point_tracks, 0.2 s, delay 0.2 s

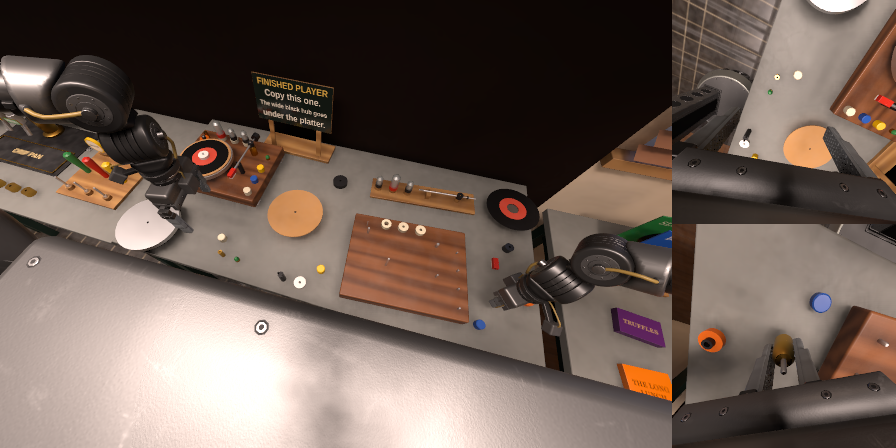R 453 213 673, 0 49 87, -96 26 -15, 25. L -343 -41 597, 0 49 87, 9 -87 49, 110. Base. Camera 751, 0 -49 -87
0: (529.2, 289.4, 0.568)
1: (505.7, 297.7, 0.676)
2: (491.9, 302.6, 0.670)
10: (165.8, 173.6, 0.492)
11: (204.4, 185.3, 0.629)
12: (184.9, 229.6, 0.565)
base: (0.000, 0.000, 0.000)

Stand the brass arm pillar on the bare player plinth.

0: (499.1, 247.8, 0.570)
1: (476.1, 263.3, 0.677)
2: (471.0, 266.9, 0.672)
10: (165.5, 173.5, 0.493)
11: (204.2, 185.3, 0.629)
12: (184.7, 229.5, 0.566)
